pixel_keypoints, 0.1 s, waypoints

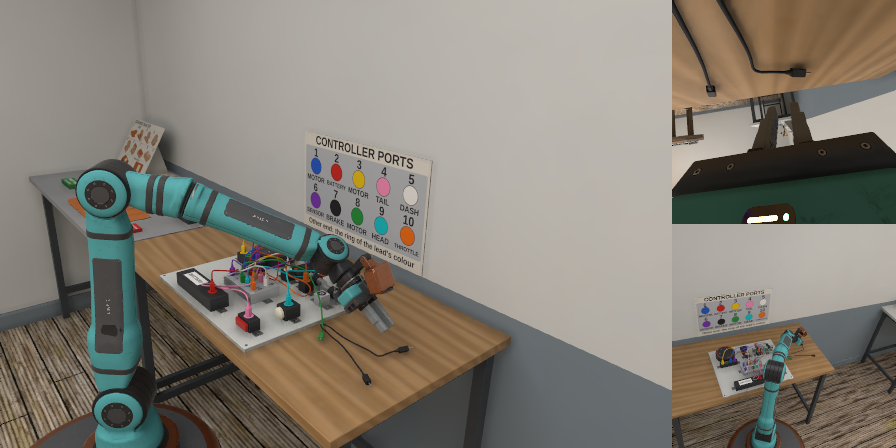R 120 245 1258, 62 75 -25, 61 -25 75, 19. Base. Camera 725, 3 -94 -33

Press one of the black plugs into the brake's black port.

R508592484517663471531657460 B500499500
